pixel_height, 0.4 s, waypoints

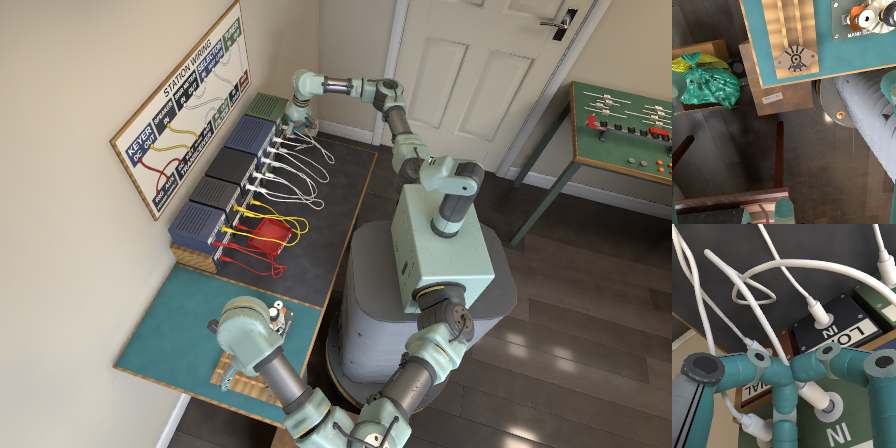R -107 1080 1155, -21 98 6, -97 -20 -16, 0, tips 0 0 131, 9 8 131, -9 6 131. L -116 880 227, 0 100 0, -5 0 100, 142, tips 0 82 147, 71 -41 147, -71 -41 147. Base. Camera 1190, 4 83 56, 100 -5 0

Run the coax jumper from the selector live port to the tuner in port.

R291129118504499511508t500515487i481487482m518489483 L259363310 B500500500
